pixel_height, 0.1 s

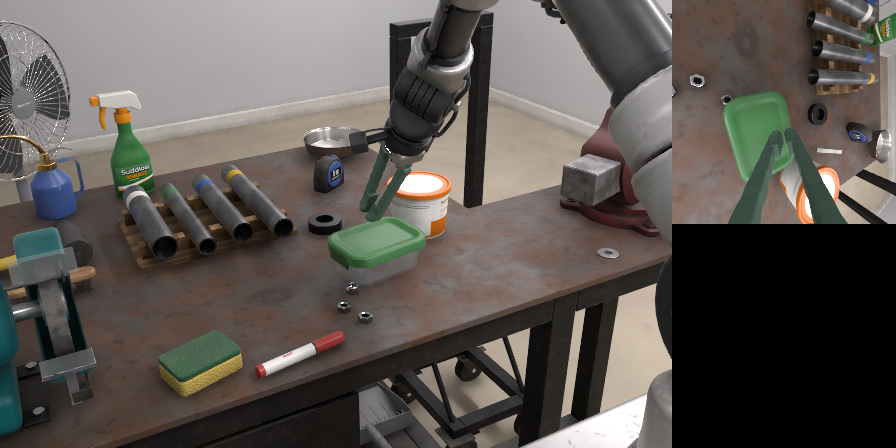R 40 484 1038, -29 86 42, -47 -51 72, 3. Camera 593, -2 44 90, 100 4 0

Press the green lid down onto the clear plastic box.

R372213098485501489497
